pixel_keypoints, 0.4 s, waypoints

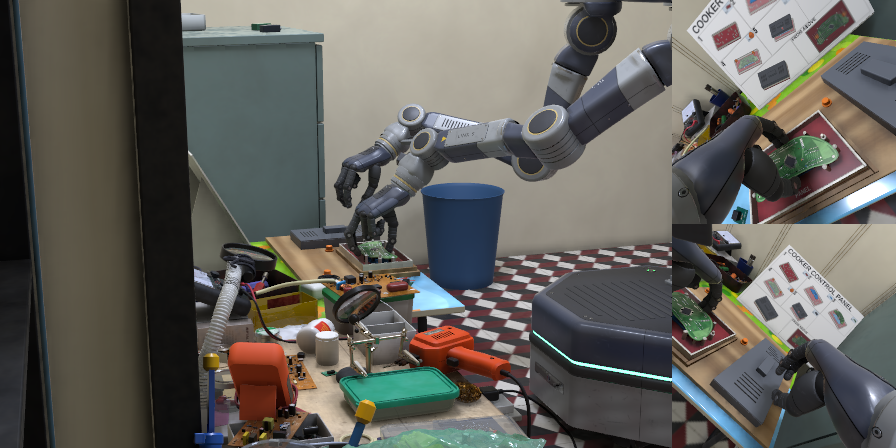R 42 -48 2386, -23 97 9, -85 -15 -50, 21, tips 15 29 124, 24 65 126, 6 65 125, -10 40 66, -22 39 60. L 75 50 2181, -3 98 22, 97 -3 24, 52, tips 15 -13 124, 23 -79 125, 6 -80 125, -10 -41 62, -22 -40 56. Base. Camera 903, -2 -97 -23

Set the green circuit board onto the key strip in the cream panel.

R530390500524469499511465501t500505500i500496500m500497500r500500501l500501500 L537450500553534500517535500t500502500i500497500m500497500r500500501l500500501 B500500500
